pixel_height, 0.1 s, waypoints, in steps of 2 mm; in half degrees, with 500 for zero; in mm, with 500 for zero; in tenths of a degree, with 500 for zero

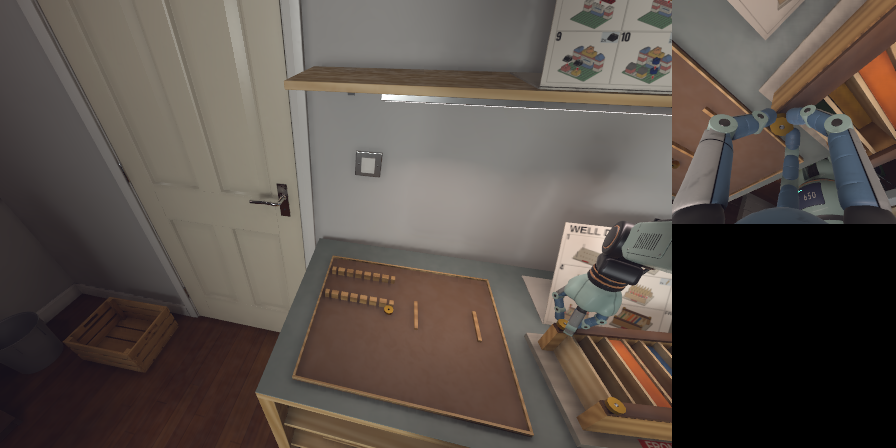R 558 586 375, -1 100 -1, 15 -1 -99, 18, tips 0 -18 145, 14 4 143, -8 17 144. Base. Camera 1574, 0 60 80, 100 0 0

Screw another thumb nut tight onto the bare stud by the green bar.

R565322495500508500486t501520489i477505490m509464482 B500500501
